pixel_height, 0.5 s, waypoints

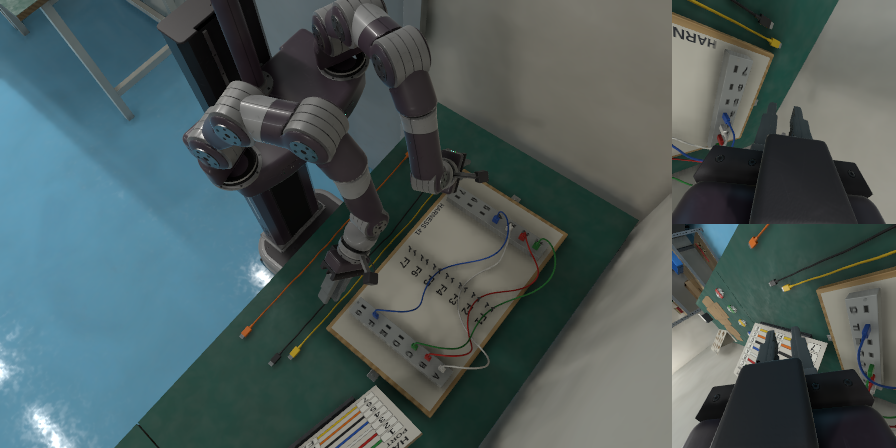R -128 1117 346, -45 73 -51, 67 65 35, 22. L 201 1114 662, 45 73 52, 25 -66 71, 22. Base. Camera 1305, -9 90 42, 99 10 0

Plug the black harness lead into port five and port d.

R292318151547420570500 L439157153564580557500 B500500500
